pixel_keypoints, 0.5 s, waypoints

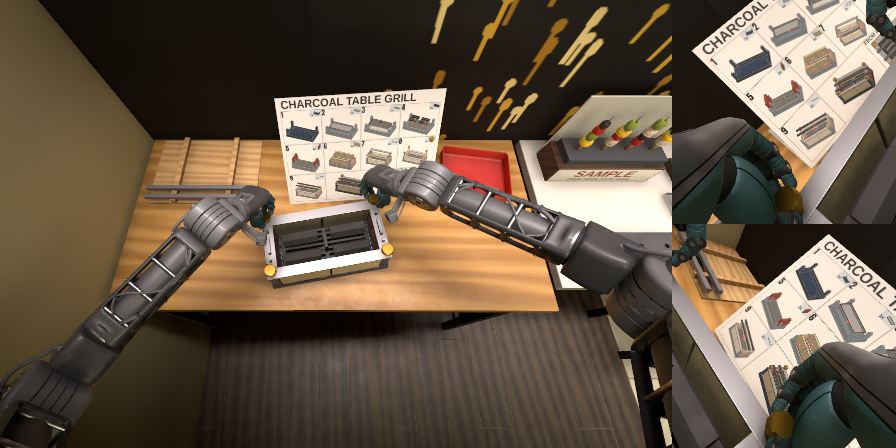R 97 -64 787, -1 39 92, -59 -74 31, 20, tips 15 29 124, 24 64 125, 6 65 125, -10 41 58. L -177 -17 766, 0 38 92, -24 90 -37, 20, tips 15 -29 124, 24 -64 125, 6 -65 125, -10 -41 58. Base. Head 1 66. Camera 825, 0 -40 -91

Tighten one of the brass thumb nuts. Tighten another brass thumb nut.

R544423500537466502538453498t503517495i499491497m499491496r500501499 L415453501423492507433485494t501482495i499508498m500508497r500499499 B500500500 E505500
